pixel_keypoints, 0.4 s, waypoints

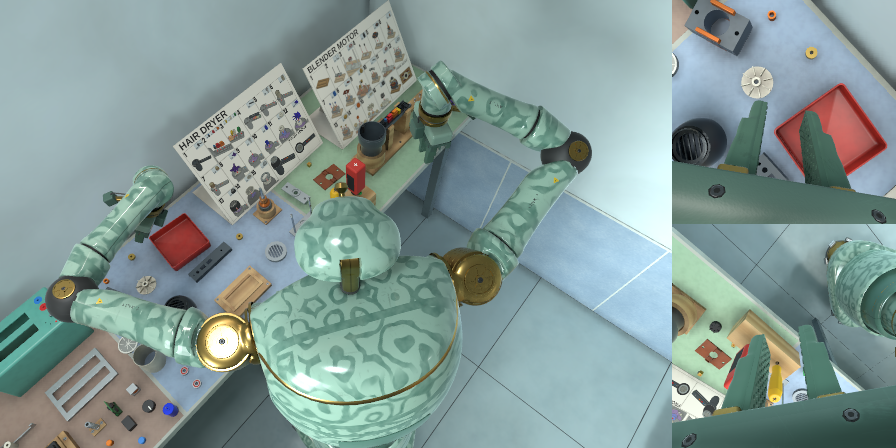R 213 -168 1093, 4 51 86, 26 83 -50, 25. L -500 22 1196, -43 52 74, 9 -79 61, 28. Base. Camera 2029, -4 -50 -86

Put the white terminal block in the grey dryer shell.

R596339500 L313474500 B464548533
